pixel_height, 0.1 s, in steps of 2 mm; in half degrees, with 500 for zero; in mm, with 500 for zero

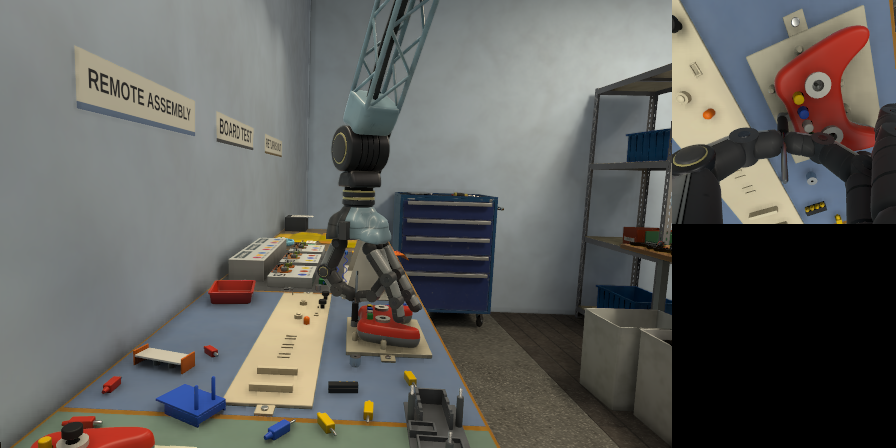R 43 232 801, 0 100 0, 89 -1 -45, 0, tips 0 -12 157, 30 105 172, 0 9 159, -30 94 176. Camera 1103, 0 11 99, 100 -3 0

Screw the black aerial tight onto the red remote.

R354299435501543500500t500515490i500504497m500475482r500500500
